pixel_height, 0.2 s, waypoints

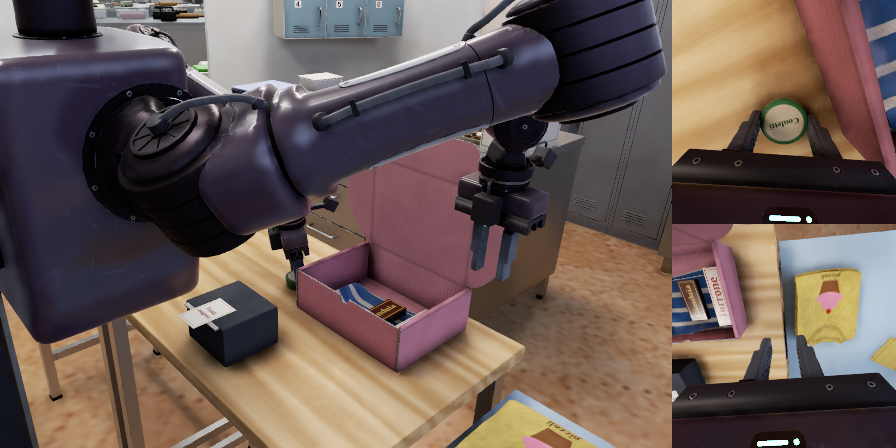R 226 375 696, 0 100 0, 68 0 -73, 29. L -62 581 1014, 13 99 3, 22 0 -97, 55. Base. Camera 603, 1 41 91, 100 -3 0

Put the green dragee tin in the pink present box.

R489265228500500500500 L300239106500501499494 B500500500
